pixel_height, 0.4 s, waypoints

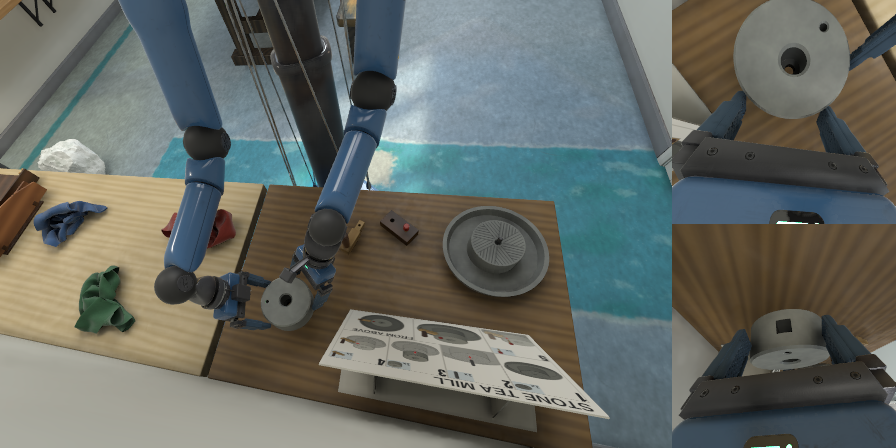R -295 740 191, 48 88 2, -8 2 100, 94. L -191 744 229, -39 88 -27, -58 -1 81, 94. Base. Camera 830, -14 87 47, 99 16 0

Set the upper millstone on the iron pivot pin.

R302281114502508496500 L336269114497510503500 B500500500
